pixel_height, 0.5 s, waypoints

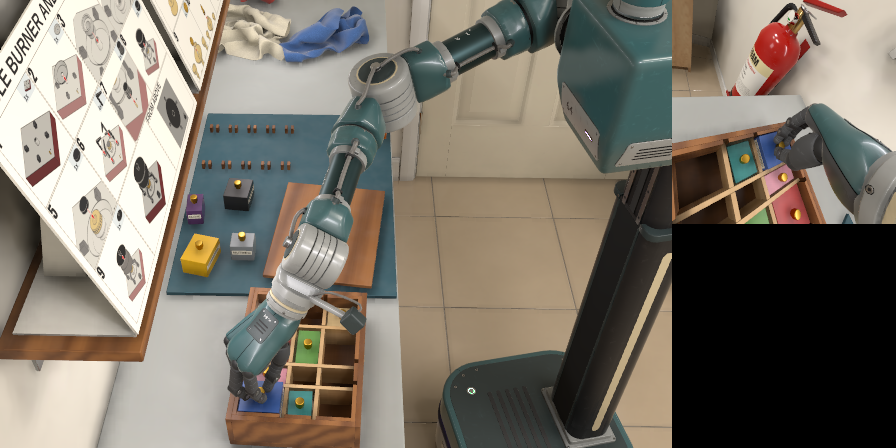R -107 957 644, -5 100 -1, -75 -4 -66, 4, tips 15 37 124, 24 54 125, 7 59 125, -10 40 61, -20 37 57. Base. Camera 1043, 0 70 72, 100 0 0

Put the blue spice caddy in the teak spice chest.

R262393072500500500496t501510497i498497499m500495498r500500500l501500500 B500500500
